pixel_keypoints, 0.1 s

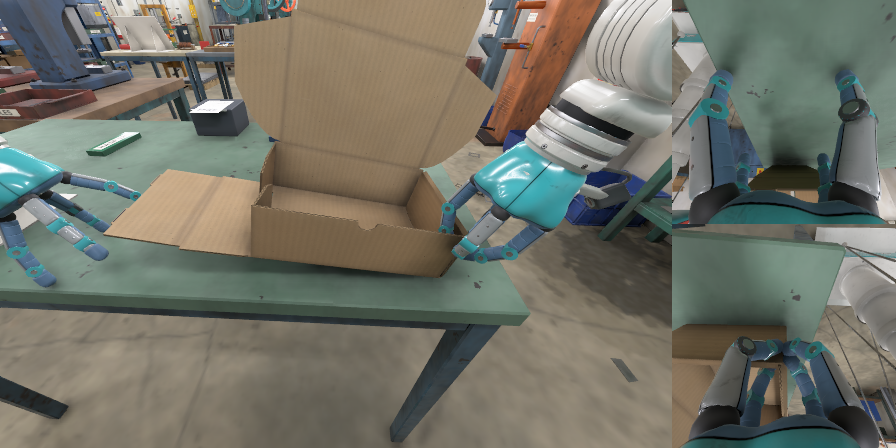R 150 29 294, -29 69 67, -67 35 -65, 3, tips 0 -10 121, 5 0 121, 0 6 119, -13 0 122. L -325 18 341, 45 68 58, -65 -20 73, 126, tips 0 73 123, 73 0 123, 0 -73 123, -73 0 123. Base. Head 0 40. Camera 269, 0 -77 -64

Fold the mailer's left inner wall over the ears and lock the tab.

R724417519631535505626543513t500521485i473500476m500476479r535500470 L167411505t500500500i500500500m500499500r500500500 B500500500
